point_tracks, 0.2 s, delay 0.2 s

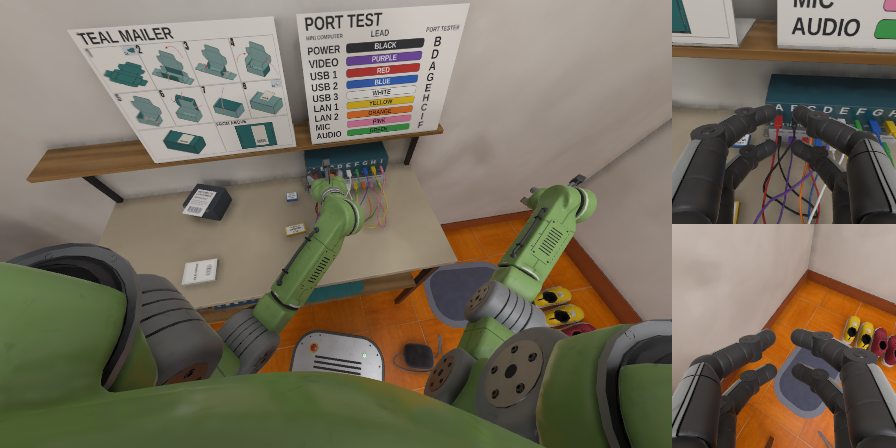R 654 -64 714, 55 -8 83, 68 63 -39, 13, tips 18 -14 147, 18 14 146, -18 15 147, -18 -15 147. L -41 -147 684, -21 -54 82, 97 -19 13, 13, tips 18 15 147, 18 -14 147, -18 -14 146, -18 15 146. Base. Camera 737, 0 -52 -85
0: (549.4, 203.1, 0.614)
1: (535.0, 199.8, 0.720)
2: (545.5, 205.9, 0.708)
3: (0.018, -0.014, 0.147)
4: (0.018, 0.014, 0.146)
5: (-0.018, 0.015, 0.147)
6: (-0.018, -0.015, 0.147)
10: (329.0, 191.4, 0.586)
11: (326.7, 174.0, 0.687)
12: (316.2, 175.7, 0.682)
13: (0.018, 0.015, 0.147)
14: (0.018, -0.014, 0.147)
15: (-0.018, -0.014, 0.146)
16: (-0.018, 0.015, 0.146)
base: (0.000, 0.000, 0.000)

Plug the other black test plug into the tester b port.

0: (549.3, 203.0, 0.614)
1: (535.0, 199.8, 0.720)
2: (545.5, 205.8, 0.708)
4: (0.018, 0.014, 0.147)
10: (326.8, 197.8, 0.536)
11: (323.8, 180.1, 0.639)
12: (312.4, 182.5, 0.635)
13: (0.018, 0.014, 0.146)
